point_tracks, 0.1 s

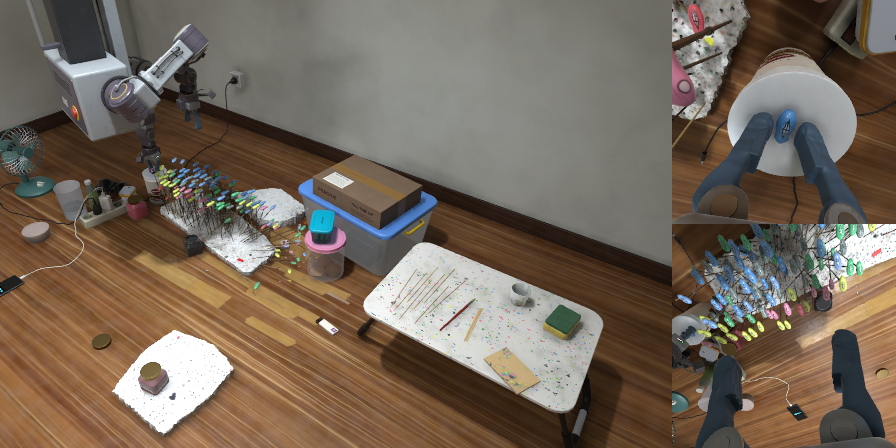R -535 -380 1850, -2 80 60, 64 47 -61, 72. L -811 -241 2207, -2 80 60, -89 -29 36, 18. Base. Camera 1306, 2 -80 -60
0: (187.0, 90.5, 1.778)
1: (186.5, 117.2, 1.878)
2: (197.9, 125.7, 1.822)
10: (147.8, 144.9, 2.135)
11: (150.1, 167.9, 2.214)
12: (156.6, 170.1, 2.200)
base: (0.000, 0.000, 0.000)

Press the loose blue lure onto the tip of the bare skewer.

10: (147.8, 145.2, 2.135)
11: (150.8, 168.4, 2.213)
12: (156.1, 170.2, 2.201)
